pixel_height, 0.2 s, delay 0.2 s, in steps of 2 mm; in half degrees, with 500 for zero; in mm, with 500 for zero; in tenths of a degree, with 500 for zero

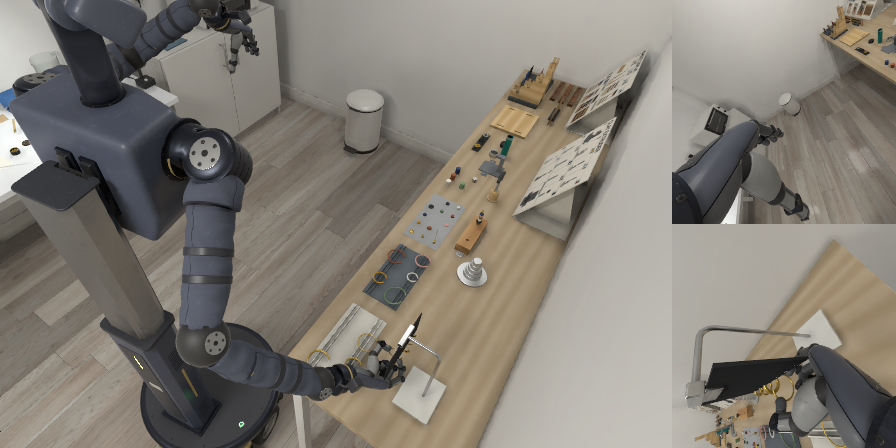R 177 1015 486, 61 -2 79, 62 64 -46, 21, tips 16 22 107, 17 71 108, 6 45 64, -10 42 57, -22 42 52. L -248 623 1187, 0 100 0, -43 0 -90, 96, tips 15 12 123, 21 -106 124, 4 -106 125, -13 -107 122, -28 -104 102. Base. Camera 1945, 2 74 67, 100 -3 0

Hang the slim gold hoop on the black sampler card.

R396352465500500500485t499503498i501495499m500500500r500500500l500500500 L243059661 B500500500
